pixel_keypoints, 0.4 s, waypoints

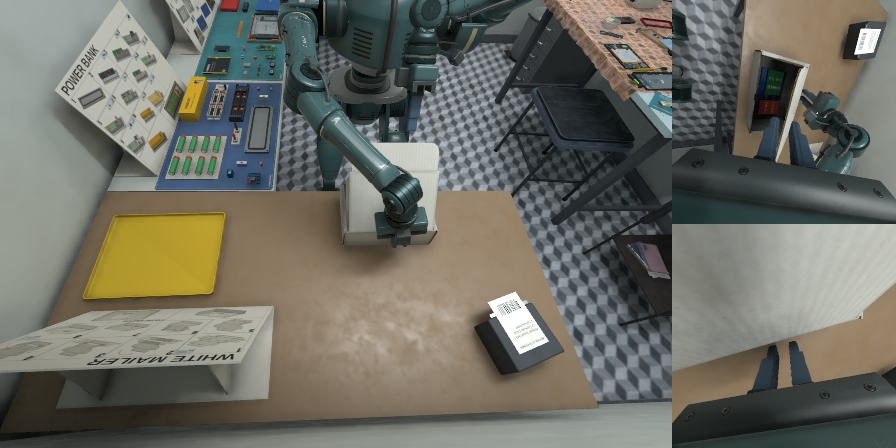R 160 45 752, 16 49 86, 99 -12 -11, 16. L 168 -226 674, -3 85 52, 6 52 -85, 16. Base. Camera 726, 4 -51 -86

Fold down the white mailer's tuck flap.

R562485505558523503565521505 L579270536573359521571358502 B500500500
